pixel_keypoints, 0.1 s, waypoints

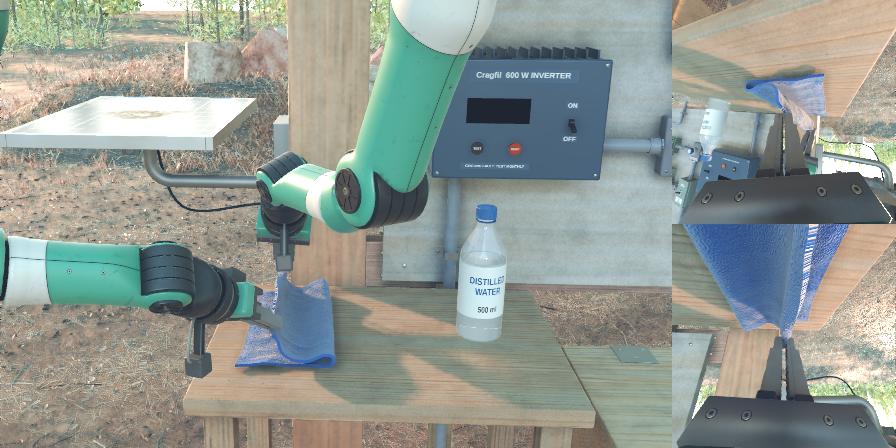R -86 65 1226, -6 52 85, -100 -8 -2, 4. L -89 132 1004, 39 31 87, -92 9 38, 2. Base. Camera 491, 1 -96 -29

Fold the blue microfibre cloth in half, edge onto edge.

R447503501456561500438559500 L387616501428647499439646501 B501501500
